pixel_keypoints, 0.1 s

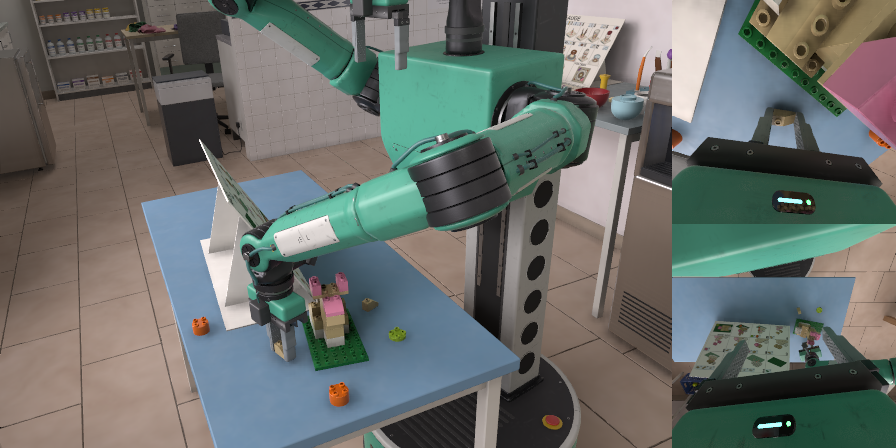R 79 -299 1027, 6 90 43, 55 33 -77, 110. L -95 222 1013, 7 90 43, 65 29 -70, 31. Base. Camera 645, -6 -90 -43

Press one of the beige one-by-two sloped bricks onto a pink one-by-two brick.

R541148500 L436582489448672500441664479
